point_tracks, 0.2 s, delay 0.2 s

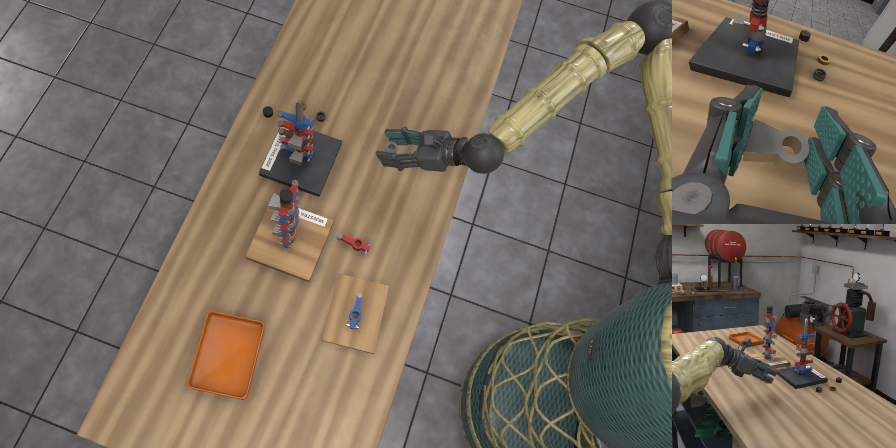R 129 -180 1450, -83 -12 55, 36 -86 36, 50. Camera 1364, 4 -37 -93
0: (435.9, 149.9, 1.384)
1: (384.6, 159.1, 1.438)
2: (394.2, 135.2, 1.462)

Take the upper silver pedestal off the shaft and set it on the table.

0: (439.8, 158.6, 1.435)
1: (390.8, 165.7, 1.491)
2: (398.7, 145.7, 1.512)
